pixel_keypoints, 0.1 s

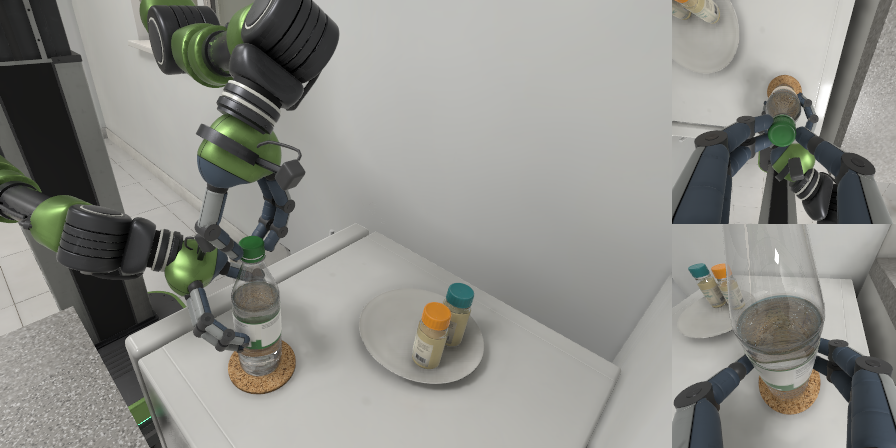R -115 137 542, 74 67 -6, -47 45 -76, 56, tips 0 -37 145, 12 36 147, -12 36 147. L -104 22 463, -4 84 54, -70 36 -61, 22, tips 0 20 145, 12 -20 146, -12 -19 146. Camera 495, 5 -84 -53

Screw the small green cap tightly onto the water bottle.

R357557500431623490403665511t500517497i500486498m500486498 L404383500402530512423520485t500488496i500511496m500509497
